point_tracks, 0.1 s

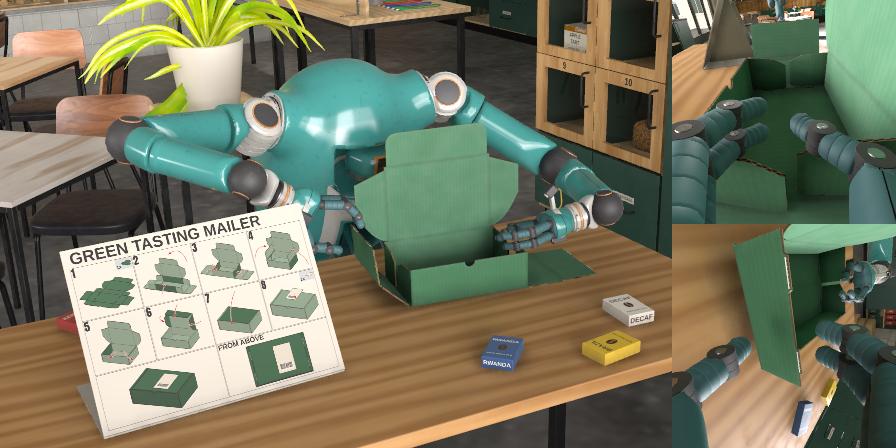R 19 20 1957, 78 43 46, 57 -80 -21, 51, tips 0 -35 146, 12 33 146, -12 34 147. L 346 29 2064, -94 27 -20, -26 -19 95, 17, tips 0 14 143, 12 -21 146, -12 -19 145. Base. Camera 1608, -5 -94 -34
0: (295.9, 206.1, 1.902)
1: (334.5, 247.8, 1.964)
2: (355.4, 218.7, 1.949)
3: (0.000, -0.035, 0.146)
4: (0.012, 0.033, 0.146)
5: (-0.012, 0.034, 0.147)
10: (556.2, 221.4, 2.088)
11: (500.0, 235.4, 2.082)
12: (507.5, 239.1, 2.047)
13: (0.000, 0.014, 0.143)
14: (0.012, -0.021, 0.146)
15: (-0.012, -0.019, 0.145)
base: (0.000, 0.000, 0.000)

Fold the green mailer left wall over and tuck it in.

0: (284.5, 227.0, 1.906)
1: (323.7, 267.4, 1.969)
2: (344.0, 238.7, 1.954)
3: (0.000, -0.034, 0.146)
10: (555.7, 228.6, 2.095)
11: (498.7, 241.7, 2.094)
12: (508.0, 247.0, 2.050)
13: (0.000, 0.021, 0.145)
15: (-0.012, -0.022, 0.146)
